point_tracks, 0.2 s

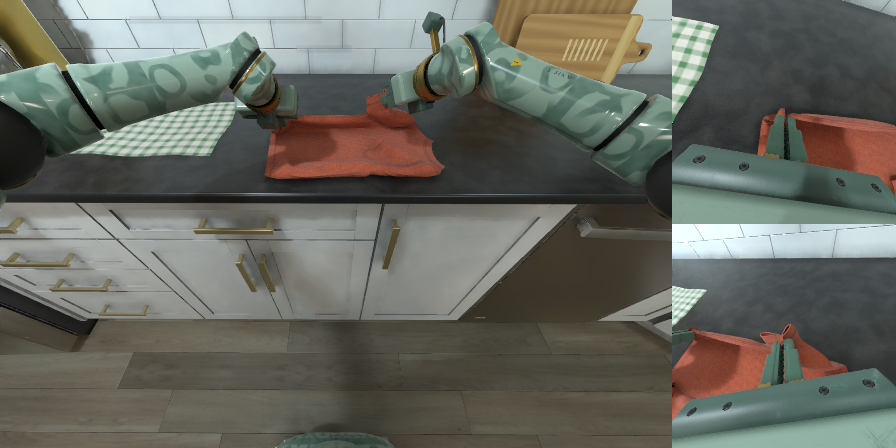R 115 -274 556, -38 -19 91, 89 -36 29, 4. L -128 -237 583, 3 -4 100, 100 3 -3, 4. Base. Head 0 50. Camera 508, 0 -64 -77
0: (425.7, 80.7, 0.447)
1: (382.8, 99.1, 0.553)
2: (391.8, 96.7, 0.559)
10: (262.9, 96.1, 0.463)
11: (284.4, 120.0, 0.582)
12: (274.2, 119.8, 0.583)
base: (0.000, 0.000, 0.000)
head: (0.000, 0.873)

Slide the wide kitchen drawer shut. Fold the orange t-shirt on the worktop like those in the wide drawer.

0: (428.1, 90.2, 0.448)
1: (383.1, 103.0, 0.549)
2: (392.7, 100.3, 0.557)
10: (261.4, 101.3, 0.462)
11: (284.5, 121.5, 0.581)
12: (273.3, 121.1, 0.582)
